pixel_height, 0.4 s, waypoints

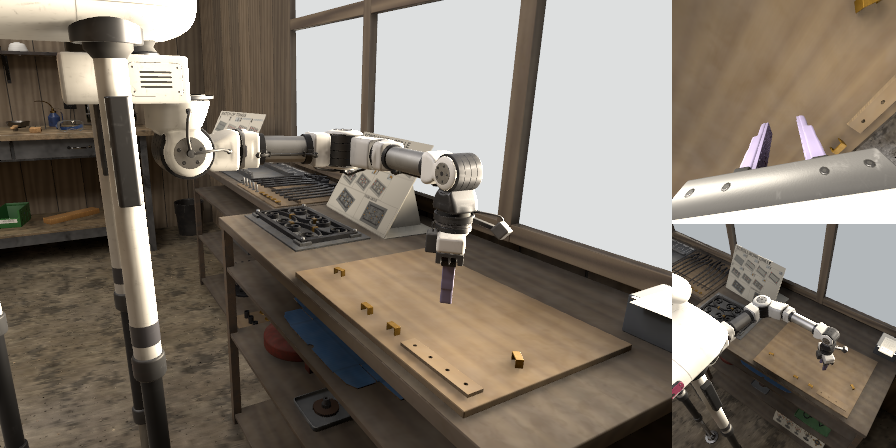R 210 369 823, -1 100 0, -26 0 -97, 36. Base. Camera 434, 0 28 96, 100 -1 0

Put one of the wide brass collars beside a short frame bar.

R511328064499483499500 B500500500
